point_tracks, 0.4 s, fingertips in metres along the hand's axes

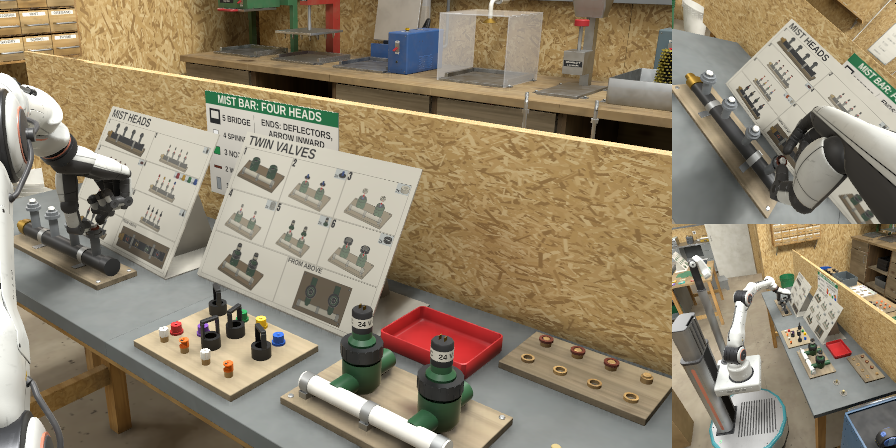R -468 10 1370, 2 92 39, 36 -37 86, 9, tips 24 45 155, 25 89 157, 9 61 104, -14 58 92, -30 55 84. Base. Camera 581, 0 -94 -35
0: (84.6, 169.3, 1.322)
1: (89.3, 230.8, 1.357)
2: (99.1, 225.1, 1.382)
3 thumb: (0.024, 0.045, 0.155)
4 index: (0.025, 0.089, 0.157)
5 middle: (0.009, 0.061, 0.104)
6 ring: (-0.014, 0.058, 0.092)
7 little: (-0.030, 0.055, 0.084)
base: (0.000, 0.000, 0.000)

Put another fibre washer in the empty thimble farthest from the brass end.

0: (87.2, 162.9, 1.305)
1: (91.9, 225.4, 1.340)
2: (101.7, 219.8, 1.364)
4 index: (0.025, 0.088, 0.157)
5 middle: (0.009, 0.062, 0.105)
6 ring: (-0.014, 0.058, 0.093)
